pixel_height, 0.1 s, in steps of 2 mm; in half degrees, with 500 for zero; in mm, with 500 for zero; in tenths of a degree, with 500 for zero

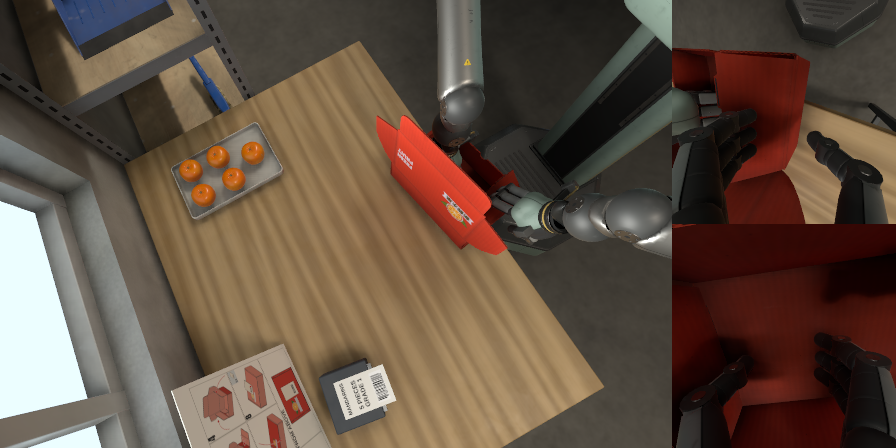R 160 916 390, 0 100 -1, 57 -1 -82, 70, tips 0 -44 145, 23 42 147, 0 44 147, -23 43 147. L 285 817 242, -24 92 30, 57 38 -72, 58, tips 0 36 145, 23 -39 146, 0 -39 146, -23 -40 146. Base. Camera 1716, -10 96 28, 99 11 0

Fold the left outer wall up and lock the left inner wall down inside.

R433175395501500501499t500503500i500497501m500502500r500500500 L494213439498500498507t500508500i500497501m500497501r500497500 B500500500
